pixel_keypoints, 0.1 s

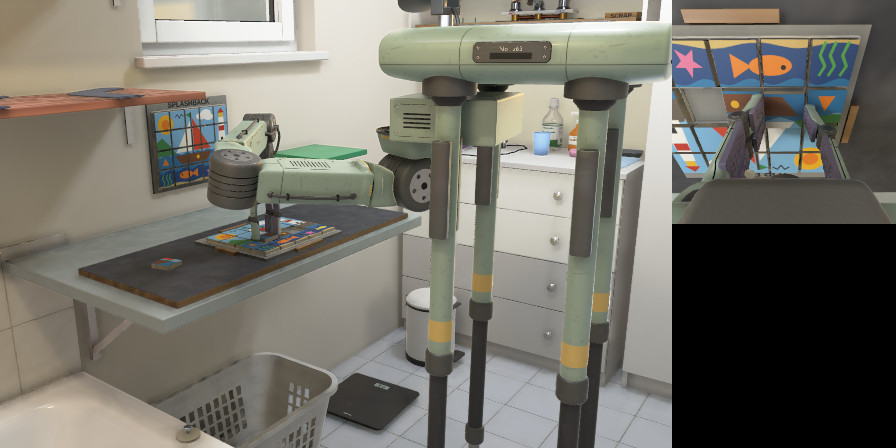R -173 14 1609, 2 97 26, -62 21 -75, 46. Base. Camera 490, -2 -96 -26

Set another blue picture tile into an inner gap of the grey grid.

R426437500436505499419514502 B500500500
